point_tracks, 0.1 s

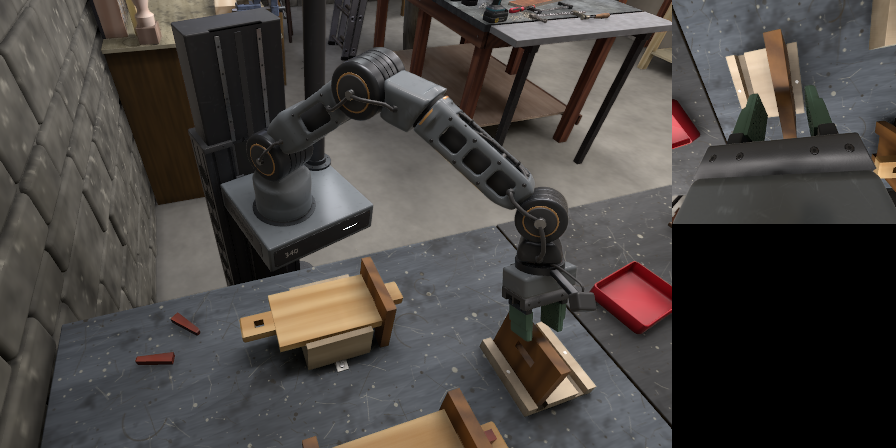R 327 163 668, 11 94 31, -95 19 -25, 48. Base. Camera 715, 3 -73 -69
0: (538.6, 255.4, 0.631)
1: (552.8, 318.0, 0.677)
2: (517.9, 328.6, 0.660)
base: (0.000, 0.000, 0.000)

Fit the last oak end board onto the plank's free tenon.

0: (537.6, 269.3, 0.638)
1: (551.9, 330.1, 0.684)
2: (517.4, 341.1, 0.667)
